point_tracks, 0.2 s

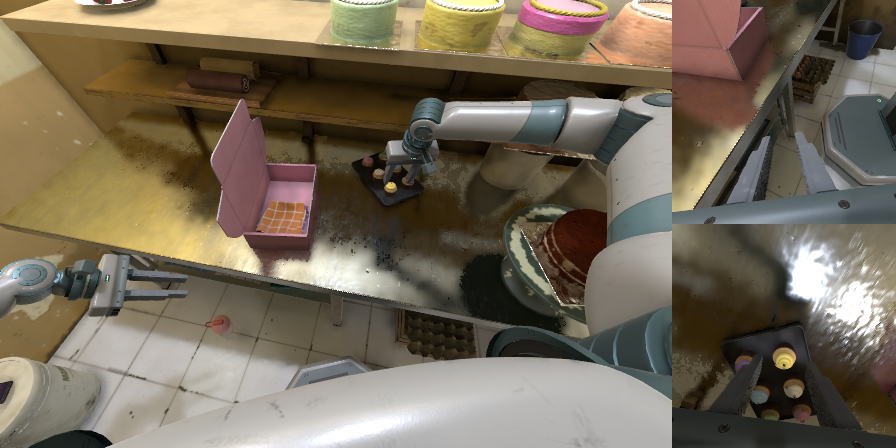R 196 -143 790, -3 33 94, -100 6 -5, 61. L -406 164 649, 67 22 71, 33 77 -55, 33. Base. Head -12 54. Camera 663, 0 -58 -81
0: (407.7, 156.1, 0.677)
1: (408.8, 177.6, 0.792)
2: (383.8, 178.8, 0.788)
10: (122.0, 283.6, 0.564)
11: (180.4, 294.9, 0.635)
12: (180.6, 276.5, 0.664)
base: (0.000, 0.000, 0.000)
head: (-0.201, 0.948)

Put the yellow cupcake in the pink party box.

0: (406.7, 157.3, 0.683)
1: (407.9, 178.4, 0.799)
2: (383.2, 179.6, 0.795)
10: (122.1, 283.7, 0.564)
11: (180.5, 295.0, 0.635)
12: (180.7, 276.6, 0.664)
